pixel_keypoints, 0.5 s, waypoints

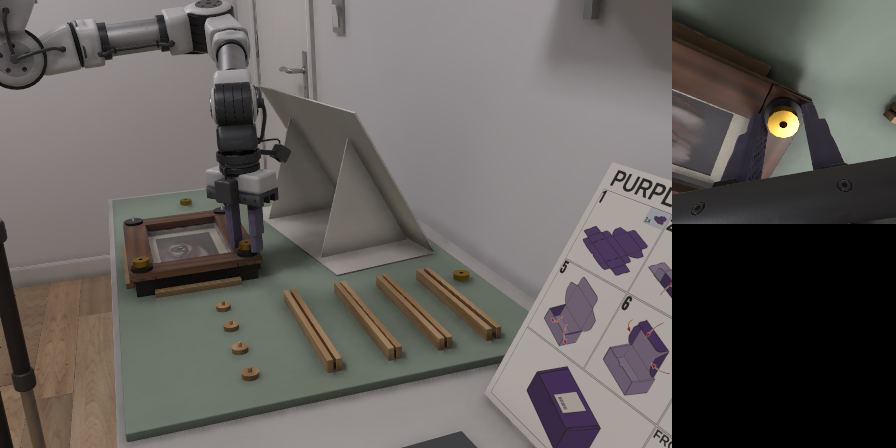R -146 29 1123, 4 95 32, 83 14 -53, 33. Base. Camera 456, -4 -95 -32

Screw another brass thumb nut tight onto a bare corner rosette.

R405419500395530476425520524 B500500500
